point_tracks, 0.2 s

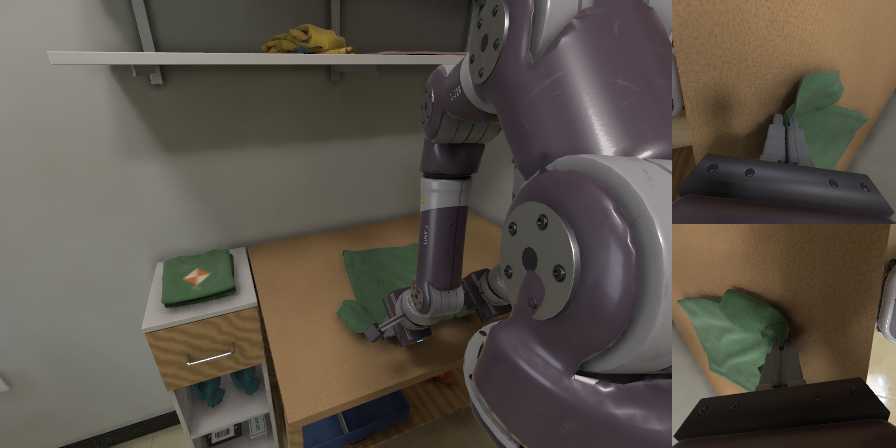R 293 199 722, -17 54 83, 31 82 -47, 4. L 115 225 667, -19 53 83, -30 -83 46, 7. Base. Camera 1322, 0 -89 -46
0: (491.1, 290.0, 0.623)
1: (458.3, 303.7, 0.727)
2: (463.5, 313.4, 0.716)
10: (409.9, 311.7, 0.567)
11: (386.1, 321.7, 0.673)
12: (390.8, 334.0, 0.661)
base: (0.000, 0.000, 0.000)

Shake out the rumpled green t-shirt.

0: (498.1, 299.1, 0.610)
1: (464.7, 313.9, 0.713)
2: (469.3, 322.3, 0.703)
10: (415.6, 322.8, 0.554)
11: (390.8, 333.0, 0.658)
12: (395.6, 345.1, 0.645)
